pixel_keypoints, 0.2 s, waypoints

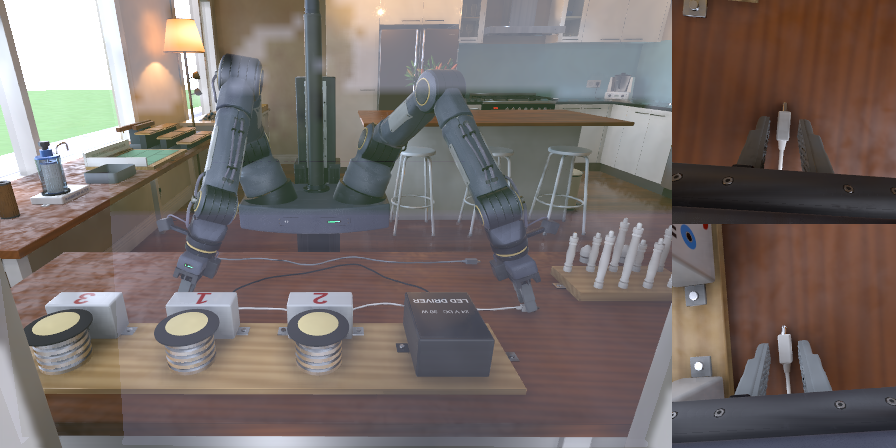R -326 162 869, -39 89 24, 1 -26 97, 28. L 403 162 862, 39 86 32, -1 35 -94, 28. Base. Camera 482, -1 -94 -35

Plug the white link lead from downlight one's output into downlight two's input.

R365542503343623502351609502 L674546502692626502683608502 B500500500
